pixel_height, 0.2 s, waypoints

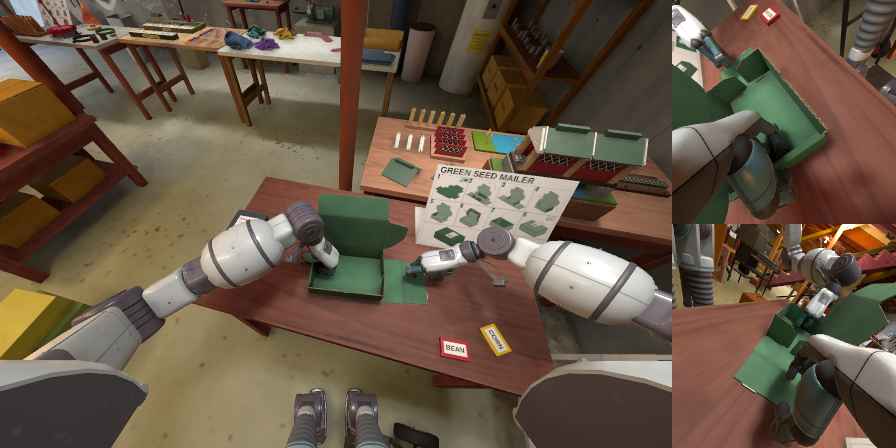R 291 727 305, -14 99 1, -99 -14 7, 23, tips 24 28 133, 25 88 135, 9 54 92. L -76 720 342, -42 90 12, -89 -43 12, 2, tips 28 -41 133, 32 -71 132, 9 -56 78. Base. Head 0 54. Camera 744, 0 81 59, 100 0 0

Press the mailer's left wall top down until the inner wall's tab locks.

R422275054499502498497t500501500i500499500m500500500 L313266019500501502498t502477488i498515493m500500500 B500500500
